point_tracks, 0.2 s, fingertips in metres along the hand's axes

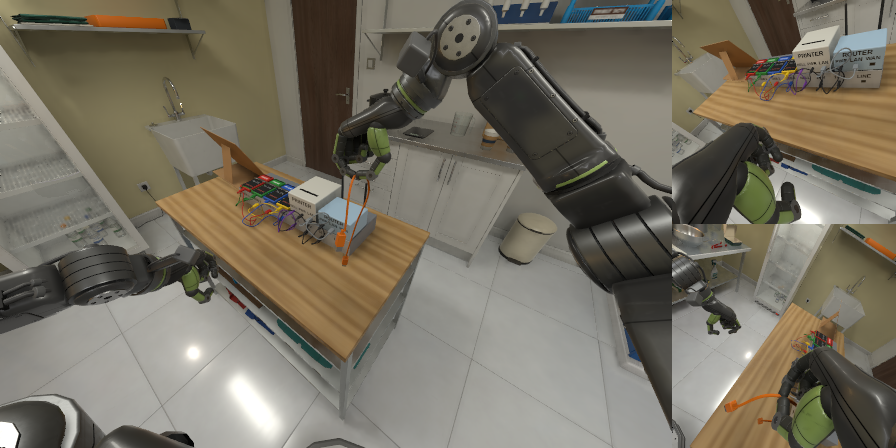R 32 -78 396, -12 85 51, -81 -38 44, 0, tips 18 36 105, 20 49 108, 7 45 64, -10 43 57, -22 42 52. L -276 141 509, 24 73 64, 17 62 -77, 16, tips 17 -25 106, 17 -69 107, 6 -43 75, -10 -40 67, -21 -39 60. Base. Head 16 39. Camera 628, 0 -78 -63
0: (365.8, 102.6, 0.335)
1: (358.0, 180.7, 0.391)
2: (348.4, 177.4, 0.400)
3 thumb: (0.018, 0.036, 0.105)
4 index: (0.020, 0.049, 0.108)
5 middle: (0.007, 0.045, 0.064)
6 ring: (-0.010, 0.043, 0.057)
7 little: (-0.022, 0.042, 0.052)
10: (176.5, 250.9, 0.432)
11: (211.4, 291.8, 0.495)
12: (215.3, 278.6, 0.523)
13 thumb: (0.017, -0.025, 0.106)
14 index: (0.017, -0.069, 0.107)
15 middle: (0.006, -0.043, 0.075)
16 ring: (-0.010, -0.040, 0.067)
17 little: (-0.021, -0.039, 0.060)
base: (0.000, 0.000, 0.000)
head: (0.273, 0.681)

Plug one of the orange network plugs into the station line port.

0: (363.8, 103.0, 0.337)
1: (356.4, 180.8, 0.393)
2: (346.8, 177.5, 0.402)
3 thumb: (0.018, 0.040, 0.104)
4 index: (0.021, 0.044, 0.104)
10: (176.5, 250.7, 0.434)
11: (211.2, 291.5, 0.497)
12: (215.1, 278.4, 0.525)
15 middle: (0.006, -0.044, 0.075)
16 ring: (-0.010, -0.040, 0.066)
base: (0.000, -0.001, 0.000)
